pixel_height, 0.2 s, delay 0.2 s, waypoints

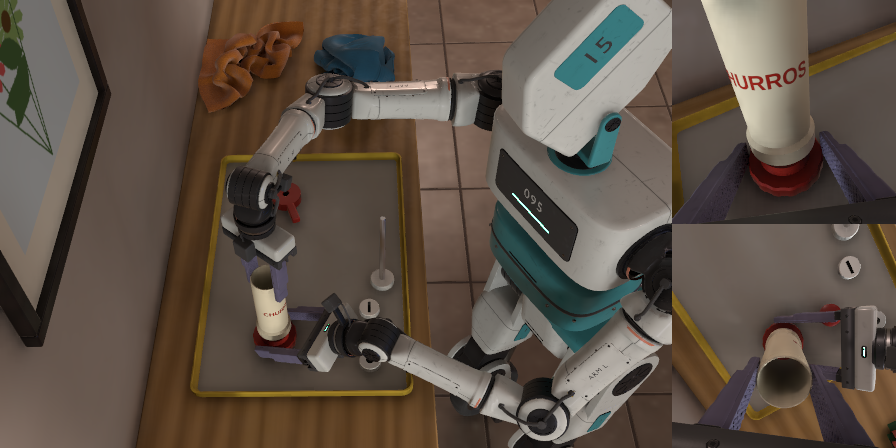R -171 1221 866, 0 100 -1, 77 0 -64, 57. L -172 1383 866, -77 50 39, 45 0 89, 85. Base. Camera 1410, -3 77 63, 100 4 0

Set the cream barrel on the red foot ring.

R266288174500491500490 L274332025500499500490 B500500500
